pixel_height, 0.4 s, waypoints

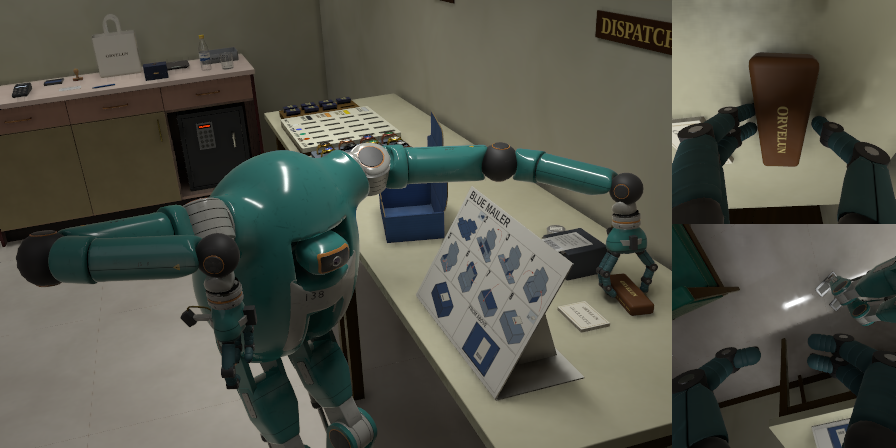R -233 727 1000, 1 100 1, 6 -1 100, 46, tips 0 -32 129, 12 31 131, -12 31 131. L 605 854 1396, 2 98 -21, 100 -1 5, 61, tips 0 40 145, 12 -39 147, -12 -38 146. Base. Camera 879, -4 41 91, 100 9 0

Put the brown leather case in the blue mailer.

R239372152500500500501t500500500i500500500m500500499 L626287024500500500474t500482498i500514499m500514499
